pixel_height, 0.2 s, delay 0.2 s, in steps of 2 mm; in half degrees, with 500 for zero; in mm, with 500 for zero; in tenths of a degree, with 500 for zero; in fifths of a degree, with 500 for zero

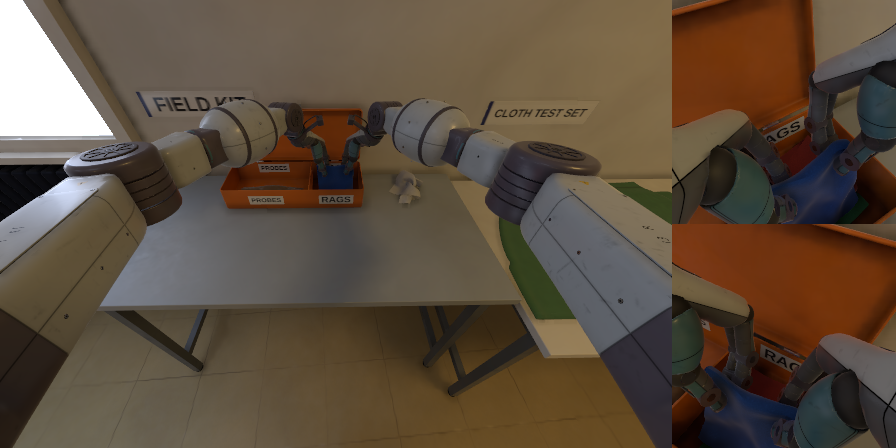R 40 499 788, -30 93 -22, -18 17 97, 0, tips 22 50 152, 30 70 154, 6 71 154. L -43 501 780, 30 92 -24, -17 -19 -97, 0, tips 22 -50 153, 31 -70 154, 5 -70 154. Base. Head 0 45. Camera 1447, 0 71 71, 100 0 0

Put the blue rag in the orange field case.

R346169471502500500499t501518493i500487495m500493497 L323170469502500500499t502479492i499515494m501506497 B500500500
